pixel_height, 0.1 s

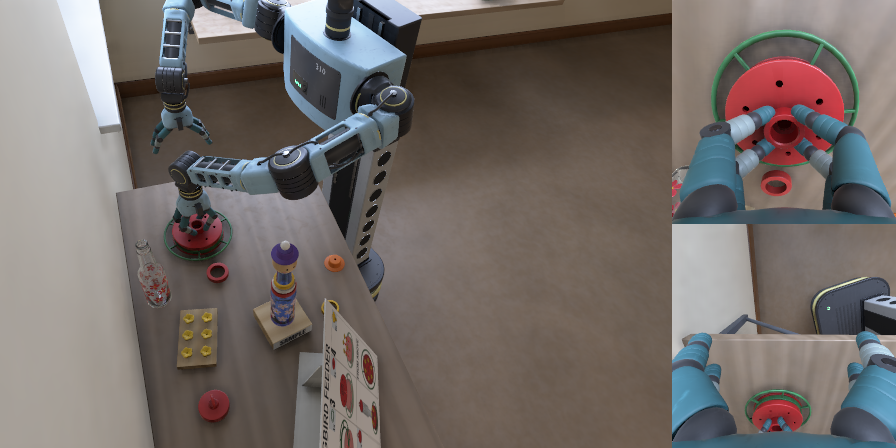R -358 1050 1136, 0 100 0, 93 0 37, 112, tips 19 -78 124, 19 78 124, -19 78 124, -19 -78 123. L -277 1116 879, -1 100 0, 82 1 58, 15, tips 21 15 128, 19 -17 129, -19 -16 128, -19 17 129. Base. Camera 1162, 8 77 63, 99 -10 0

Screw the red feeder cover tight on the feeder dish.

R180142112500500500500i500500500m500499500r500500500 L196227036500518499485t498481491i506533481m506530483r500468481 B500500500
